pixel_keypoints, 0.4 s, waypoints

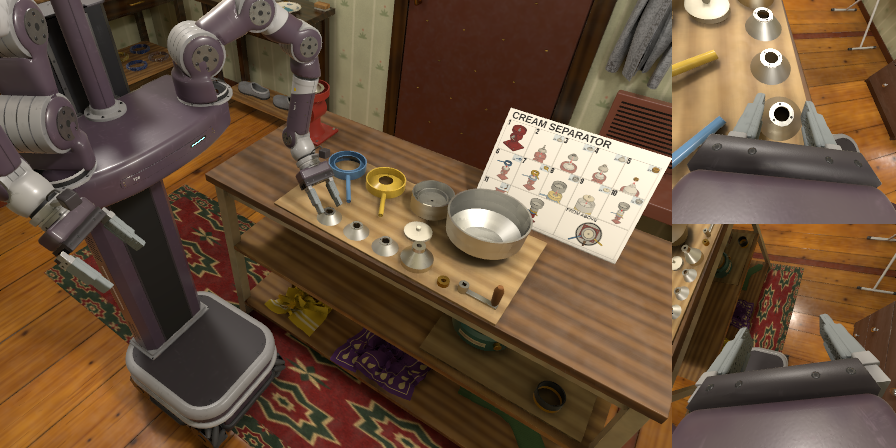R -384 70 839, 65 65 38, -23 66 -72, 94. L -20 -52 1359, 43 90 -2, -82 38 -42, 52. Base. Camera 933, 1 -74 -68

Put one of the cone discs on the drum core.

R227491500 L474419501481482499504467502
